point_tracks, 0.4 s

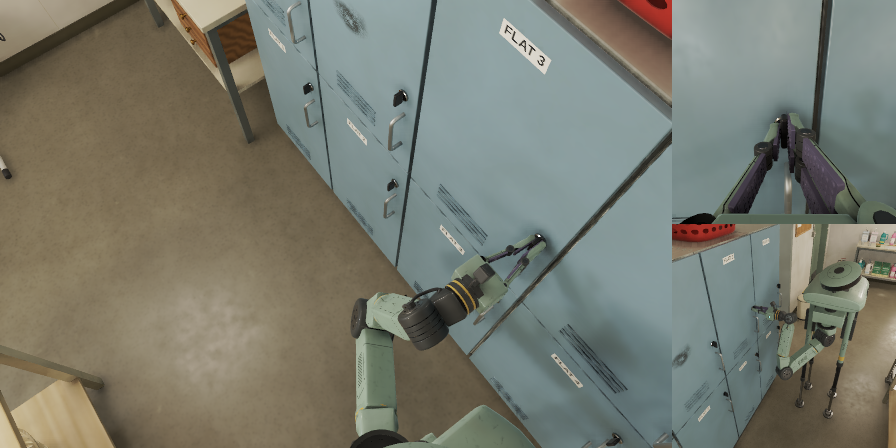R 354 42 1044, 82 -54 18, 57 75 -34, 8. Camera 1279, -5 -39 -92
0: (478.1, 283.1, 1.022)
1: (524.2, 240.5, 1.049)
2: (534.6, 252.2, 1.039)

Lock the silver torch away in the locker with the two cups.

0: (478.2, 283.1, 1.023)
1: (520.8, 236.8, 1.052)
2: (538.1, 256.0, 1.036)
